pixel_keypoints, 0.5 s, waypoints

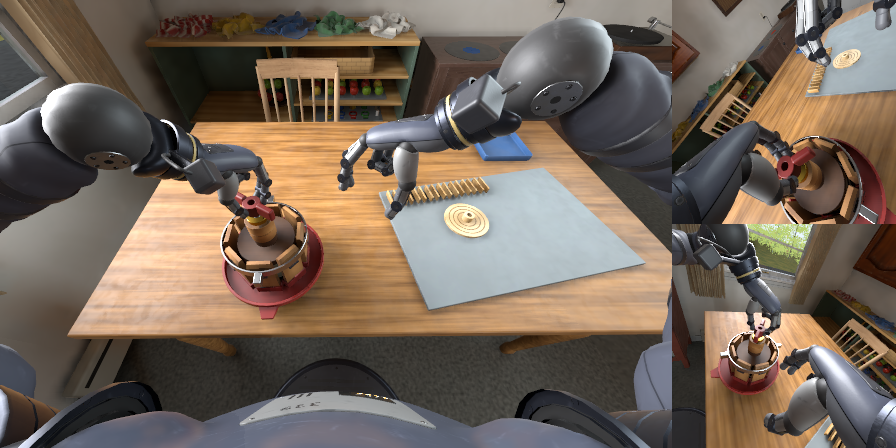R 49 -43 363, -23 72 66, -73 -57 36, 68, tips 15 6 124, 24 88 126, 6 89 125, -10 40 66, -21 39 60. L -148 -37 428, 0 59 80, -53 68 -50, 25, tips 15 -24 124, 24 -63 125, 6 -64 125, -10 -40 64, -21 -39 58. Base. Camera 569, 0 -60 -80

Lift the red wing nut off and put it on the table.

R521342548t500500500i500500500m500499500r500500500l500500500 L377345454399450473412435457t501485497i499508498m500507497r500500494l500500496 B500500500
